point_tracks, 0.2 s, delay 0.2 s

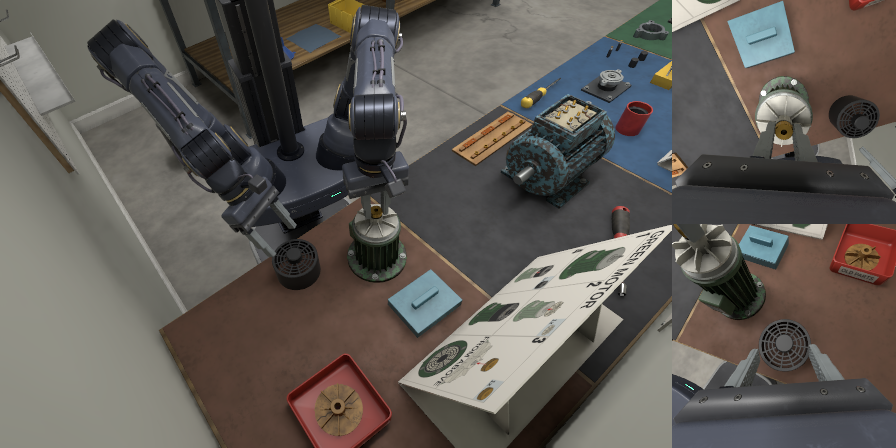R -119 28 862, 53 69 48, -47 72 -51, 70. L 79 -29 814, 9 62 78, -97 24 -8, 25. Base. Camera 795, -9 -62 -78
0: (241.9, 194.5, 0.804)
1: (289.9, 220.8, 0.885)
2: (266.7, 252.3, 0.839)
10: (374.2, 164.2, 0.721)
11: (364.1, 211.1, 0.812)
12: (385.7, 205.9, 0.816)
base: (0.000, 0.000, 0.000)

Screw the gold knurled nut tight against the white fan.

0: (241.9, 194.6, 0.804)
1: (289.9, 220.8, 0.885)
2: (266.7, 252.3, 0.839)
10: (373.8, 163.8, 0.721)
11: (364.5, 217.0, 0.803)
12: (384.6, 199.4, 0.826)
